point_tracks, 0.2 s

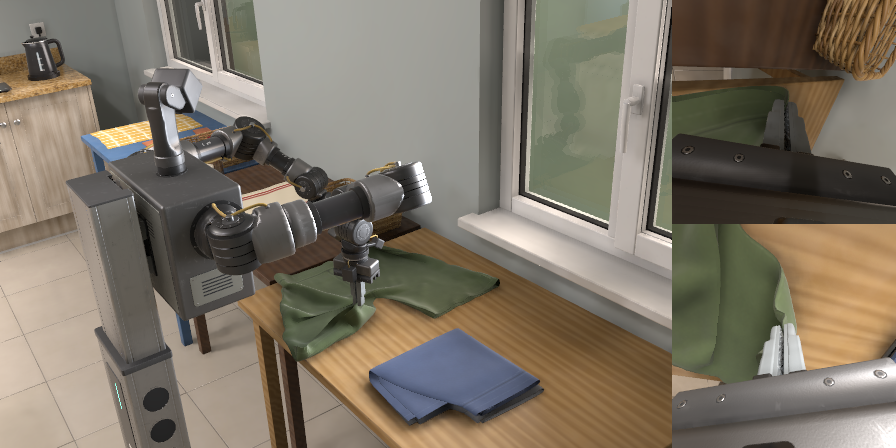R 59 197 1898, 8 90 43, 85 17 -51, 3. L 89 45 2296, 62 47 63, 57 -82 5, 3. Base. Camera 1836, -8 -90 -43
0: (354.6, 258.3, 1.846)
1: (353.8, 297.9, 1.904)
2: (361.4, 299.9, 1.892)
10: (339.9, 219.2, 2.219)
11: (365.3, 234.2, 2.296)
12: (361.2, 240.2, 2.295)
base: (0.000, 0.000, 0.000)

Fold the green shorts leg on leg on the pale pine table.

0: (364.3, 263.7, 1.837)
1: (363.0, 303.4, 1.895)
2: (371.2, 305.5, 1.882)
10: (339.9, 219.2, 2.219)
11: (365.1, 234.6, 2.296)
12: (361.5, 239.8, 2.295)
